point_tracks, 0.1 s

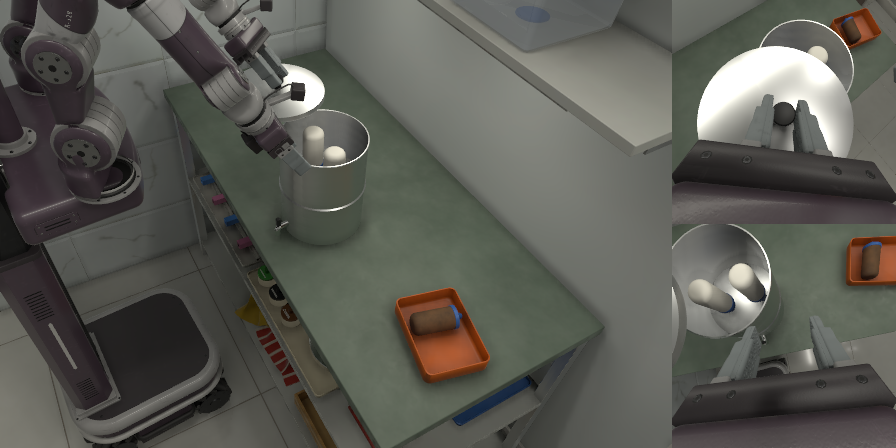R -80 -131 1108, 45 42 79, 44 66 -60, 60. L -127 -319 1247, 60 68 42, -31 69 -65, 27. Base. Camera 1051, 4 -68 -73
0: (259.3, 120.5, 1.014)
1: (285.7, 143.3, 1.133)
2: (302.2, 168.0, 1.084)
10: (239.1, 31.0, 1.196)
11: (272.2, 81.9, 1.231)
12: (280.3, 70.6, 1.262)
base: (0.000, 0.000, 0.000)

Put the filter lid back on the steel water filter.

0: (248.1, 134.4, 0.983)
1: (281.7, 157.5, 1.097)
2: (293.1, 185.0, 1.046)
10: (260.2, 37.0, 1.174)
11: (294.3, 86.5, 1.214)
12: (298.3, 81.7, 1.227)
